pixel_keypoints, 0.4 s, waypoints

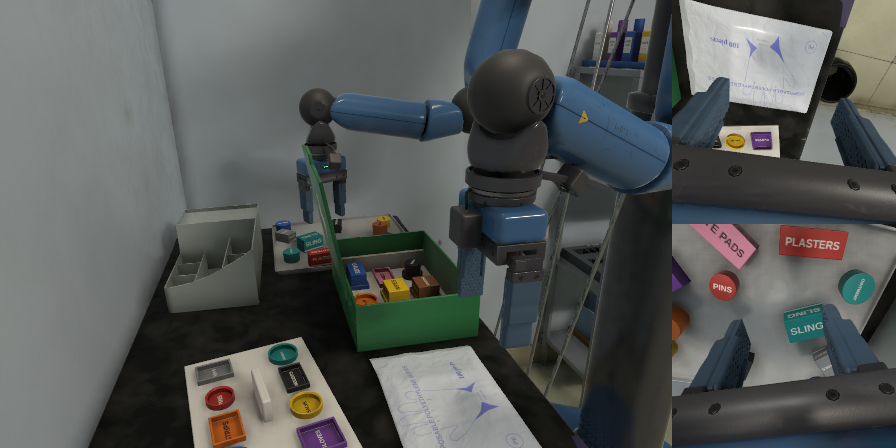R -25 -23 1027, 5 94 35, -86 22 -46, 67. L 166 90 510, 3 94 34, 15 33 -93, 94. Base. Camera 432, -5 -93 -35

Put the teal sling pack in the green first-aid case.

R469418527489489529456503525 L662464500 B500500500
